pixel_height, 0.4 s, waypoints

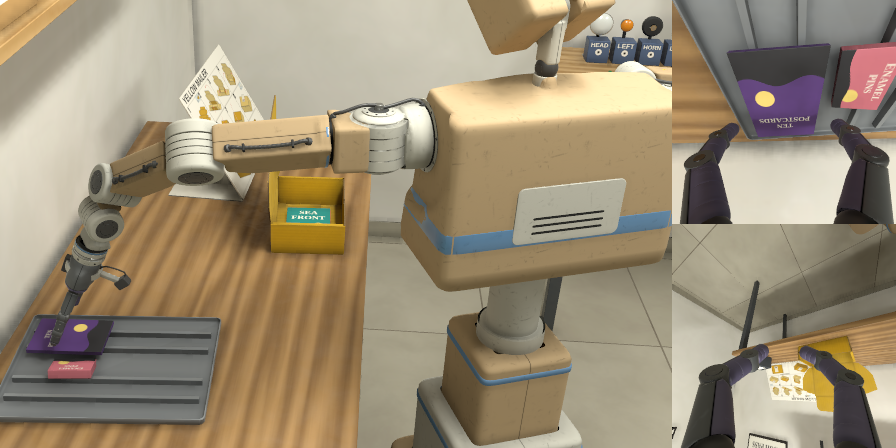R 458 842 1783, -52 77 37, -58 0 -82, 36, tips 0 -26 146, 0 26 147. L -476 984 1366, -37 93 1, -4 0 -100, 109, tips 0 64 147, 0 -62 147. Base. Camera 1048, 2 49 87, 100 -3 0

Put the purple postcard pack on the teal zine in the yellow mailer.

R528167205499500500501t500500500i500500500 L062331028500498501504t500501500i500498499 B500500499
